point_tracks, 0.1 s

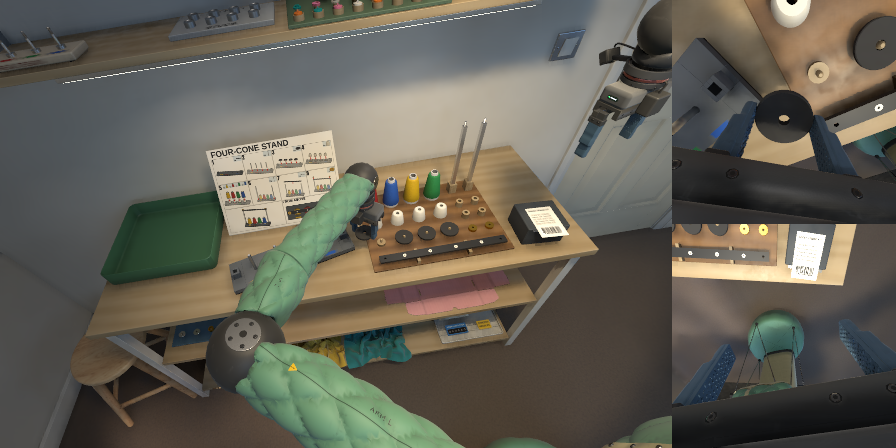R 541 -167 647, 10 66 75, 91 -36 19, 110. L 87 22 988, 11 66 75, 84 35 -42, 56. Base. Camera 855, -11 -66 -75
0: (640.5, 80.6, 0.557)
1: (579.6, 150.0, 0.634)
2: (628.4, 129.7, 0.659)
10: (361.6, 202.6, 0.898)
11: (374.5, 234.5, 0.972)
12: (352.6, 225.7, 1.004)
base: (0.000, 0.000, 0.000)

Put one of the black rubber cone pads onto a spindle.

0: (640.0, 80.9, 0.557)
1: (579.2, 150.3, 0.634)
2: (628.1, 130.0, 0.659)
10: (343.6, 201.2, 0.879)
11: (356.7, 233.3, 0.955)
12: (337.7, 225.6, 0.983)
